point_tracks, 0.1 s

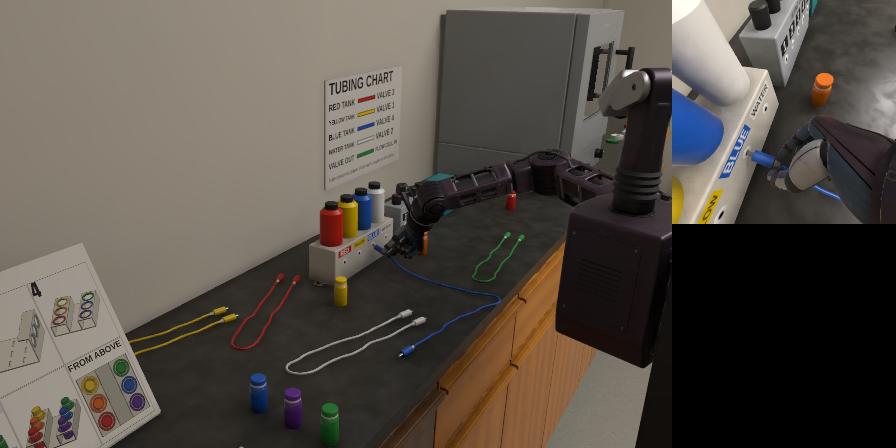R 128 70 1573, -74 64 22, 47 25 85, 10, tips 13 23 105, 13 55 106, 5 37 62, -8 34 56, -18 33 50. Base. Camera 653, 1 -94 -35
0: (424.9, 220.2, 1.546)
1: (384.7, 250.0, 1.560)
2: (389.6, 252.7, 1.585)
3: (0.013, 0.023, 0.105)
4: (0.013, 0.055, 0.106)
5: (0.005, 0.037, 0.062)
6: (-0.008, 0.034, 0.056)
7: (-0.018, 0.033, 0.050)
base: (0.000, 0.000, 0.000)

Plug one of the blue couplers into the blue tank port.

0: (424.5, 220.9, 1.547)
1: (384.9, 251.0, 1.563)
2: (388.6, 253.0, 1.583)
3: (0.013, 0.028, 0.105)
4: (0.014, 0.049, 0.106)
